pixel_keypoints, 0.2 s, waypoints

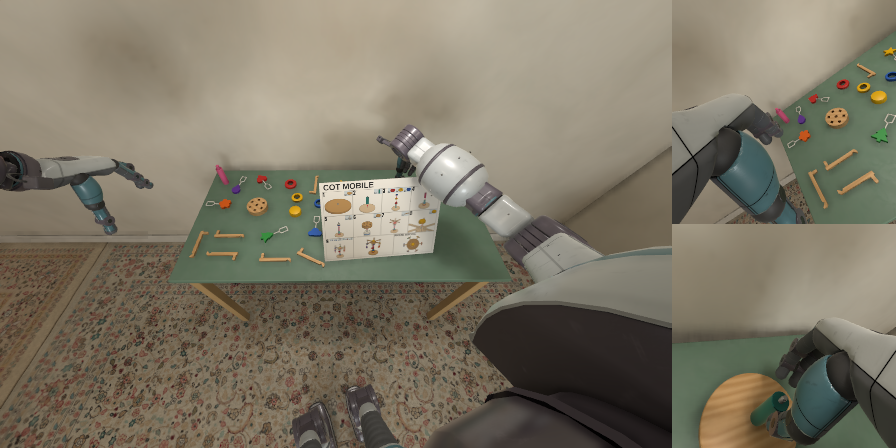R 285 -208 943, -2 57 82, 70 -58 42, 46, tips 21 25 154, 34 91 155, 9 91 154. L -511 -50 550, 0 58 81, -5 81 -58, 119, tips 22 14 152, 30 -130 154, 6 -130 154. Base. Head -20 54. Camera 775, 0 -59 -81

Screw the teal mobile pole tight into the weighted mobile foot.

R578374454564420456574406463t500500500i500500500m500500500 L248411502274503502308439502 B500500500
